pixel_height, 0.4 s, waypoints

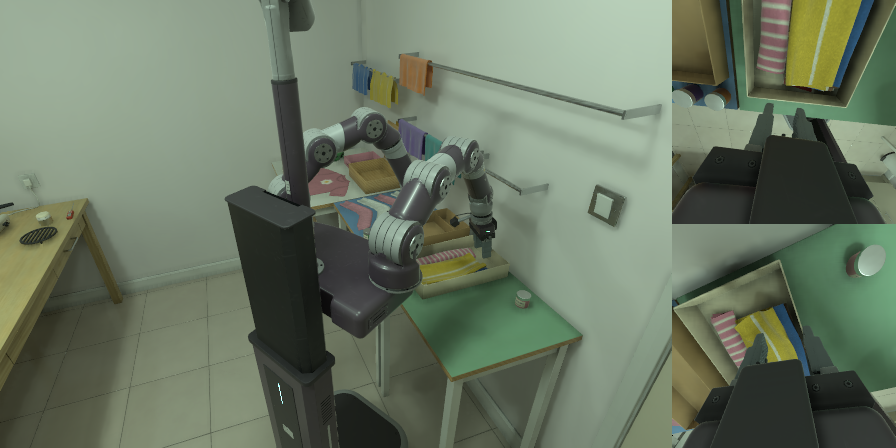R 463 796 1136, 16 99 3, 13 1 -99, 52. L 219 776 1177, 1 100 0, 23 -1 -97, 30. Base. Camera 927, -3 50 86, 100 6 0

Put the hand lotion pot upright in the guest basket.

R494257127500508492508 L403238166500500500500 B500500500
